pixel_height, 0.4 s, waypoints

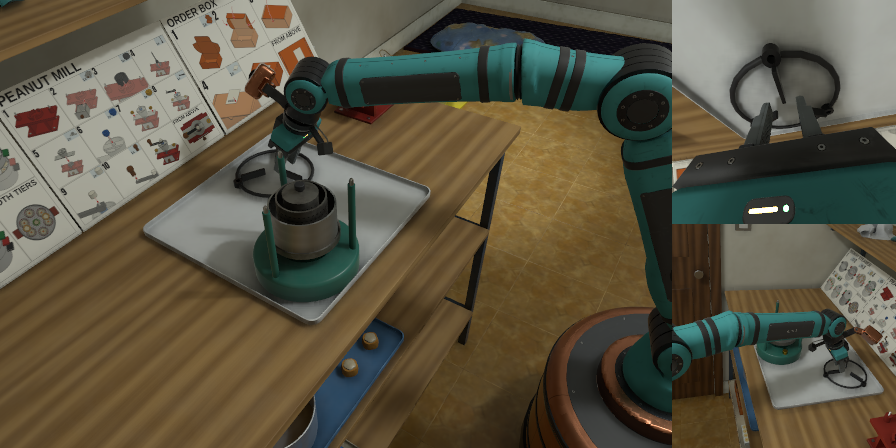R -136 700 988, -32 92 21, -57 0 -82, 34. Camera 751, -2 67 75, 100 4 0

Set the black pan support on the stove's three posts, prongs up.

R286171025500500500500
